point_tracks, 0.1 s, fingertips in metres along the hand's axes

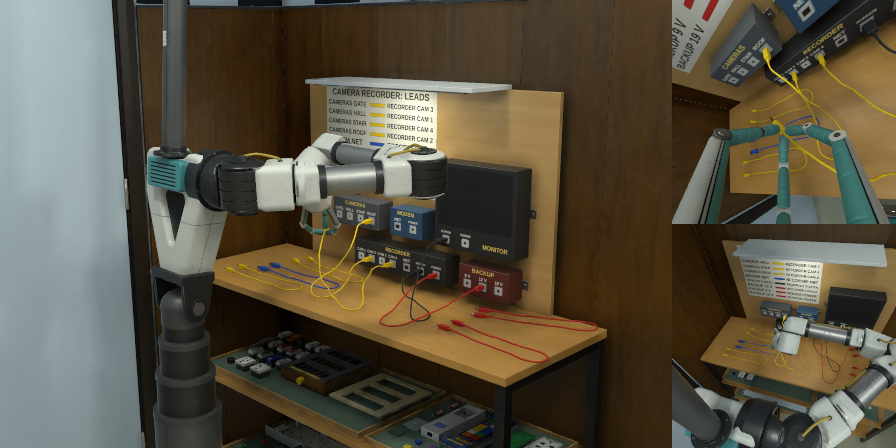R -31 17 2321, 12 53 84, -10 85 -52, 8, tips 0 -14 199, 8 4 199, -7 4 199. Base. Camera 717, -1 -97 -23
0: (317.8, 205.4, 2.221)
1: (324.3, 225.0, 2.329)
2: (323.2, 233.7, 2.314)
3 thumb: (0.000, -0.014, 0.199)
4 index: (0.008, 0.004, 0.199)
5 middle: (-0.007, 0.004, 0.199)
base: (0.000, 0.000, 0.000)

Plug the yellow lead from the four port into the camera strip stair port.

0: (312.2, 197.4, 2.253)
1: (325.2, 218.8, 2.354)
2: (323.4, 224.8, 2.345)
4 index: (0.001, 0.004, 0.196)
5 middle: (0.000, 0.003, 0.197)
